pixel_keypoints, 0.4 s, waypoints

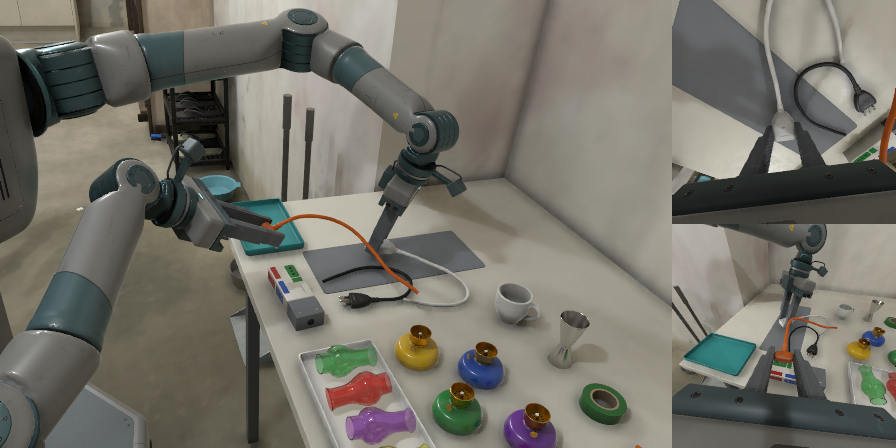R -110 11 946, 65 21 73, 53 57 -63, 34. L 80 36 1132, -33 74 58, -39 45 -80, 37. Camera 648, 8 -85 -52

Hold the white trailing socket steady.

R379494482436499473443510496 L575413479543493480543485456
